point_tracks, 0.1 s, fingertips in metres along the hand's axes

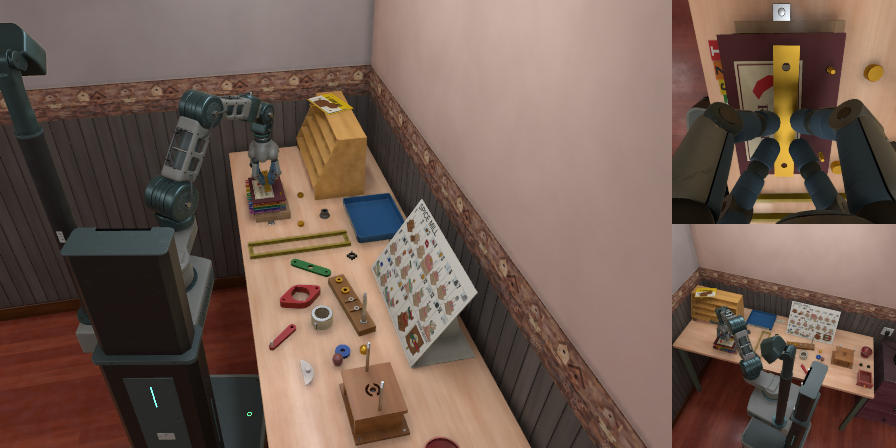R -251 -163 1951, -1 79 61, 84 34 -42, 19, tips 0 -18 158, 21 0 157, 0 20 158, -19 0 158. Base. Camera 1184, 1 -79 -61
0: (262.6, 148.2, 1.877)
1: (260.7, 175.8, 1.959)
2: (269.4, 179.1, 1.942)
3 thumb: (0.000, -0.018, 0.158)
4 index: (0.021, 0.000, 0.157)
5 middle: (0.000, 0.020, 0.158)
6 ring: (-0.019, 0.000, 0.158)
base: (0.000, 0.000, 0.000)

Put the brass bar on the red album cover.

0: (263.7, 148.5, 1.878)
1: (263.5, 176.7, 1.957)
2: (268.9, 178.7, 1.946)
3 thumb: (0.000, -0.002, 0.150)
4 index: (-0.001, 0.000, 0.145)
5 middle: (0.000, -0.003, 0.145)
6 ring: (0.005, 0.000, 0.144)
